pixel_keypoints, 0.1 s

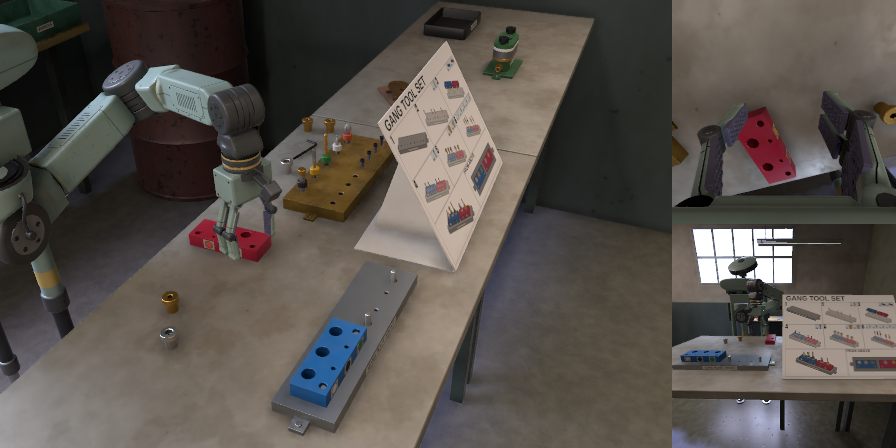R -152 25 1177, 2 83 56, -70 41 -58, 78. Base. Camera 767, -1 -83 -56

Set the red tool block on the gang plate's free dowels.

R395414536418480538385519531 B500500500
